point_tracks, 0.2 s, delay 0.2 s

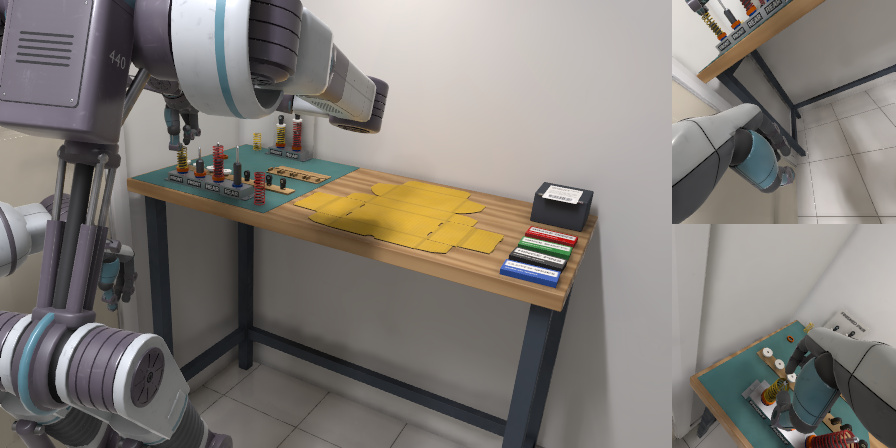R -394 -198 1513, -6 91 42, 19 -40 90, 18, tips 24 31 133, 25 85 136, 9 54 93. L -478 163 1279, -6 93 37, -19 35 -92, 20, tips 22 -38 153, 30 -78 154, 6 -78 154. Base. Camera 1333, 6 -93 -36
0: (180.3, 100.5, 1.462)
1: (179.6, 148.7, 1.495)
2: (185.8, 144.4, 1.530)
3: (0.024, 0.031, 0.133)
4: (0.025, 0.085, 0.136)
5: (0.009, 0.054, 0.093)
10: (112.1, 247.2, 1.235)
11: (111.7, 301.6, 1.261)
12: (121.3, 293.2, 1.297)
13: (0.022, -0.038, 0.153)
14: (0.030, -0.078, 0.154)
15: (0.006, -0.078, 0.154)
base: (0.000, 0.000, 0.000)

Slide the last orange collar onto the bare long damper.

0: (190.8, 81.5, 1.482)
1: (187.1, 129.5, 1.513)
2: (194.6, 125.4, 1.552)
3: (0.024, 0.027, 0.133)
4: (0.025, 0.089, 0.136)
5: (0.009, 0.054, 0.092)
10: (112.1, 247.4, 1.234)
11: (111.6, 301.9, 1.260)
12: (121.3, 293.3, 1.297)
14: (0.030, -0.078, 0.155)
15: (0.006, -0.079, 0.154)
